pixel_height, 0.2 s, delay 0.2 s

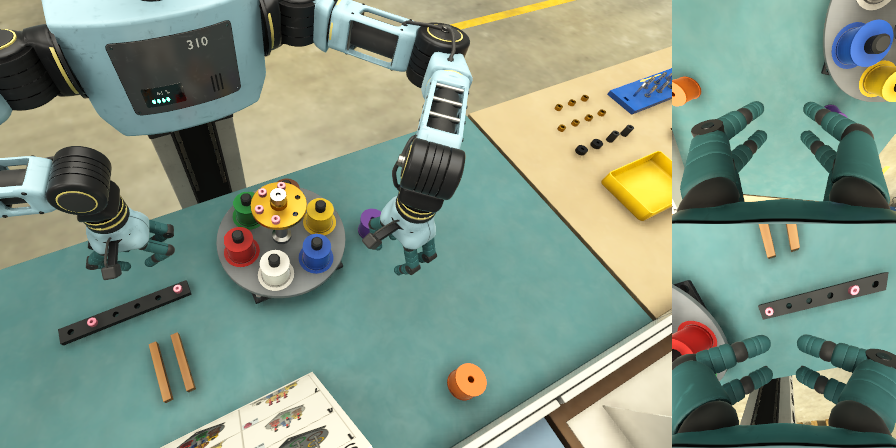R -297 646 319, 1 100 0, -97 1 -22, 22, tips 19 -19 109, 19 19 109, -19 20 109, -19 -19 109. L 147 603 330, -1 100 0, -59 -1 80, 40, tips 19 28 131, 19 -29 131, -19 -28 131, -19 28 131. Base. Camera 783, 6 84 53, 100 -7 0

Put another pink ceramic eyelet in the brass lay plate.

R094295074500481501501t500500500i500500499m500500500r500500500 L395250179500500500499i500500500m500499500r500500500 B500500500
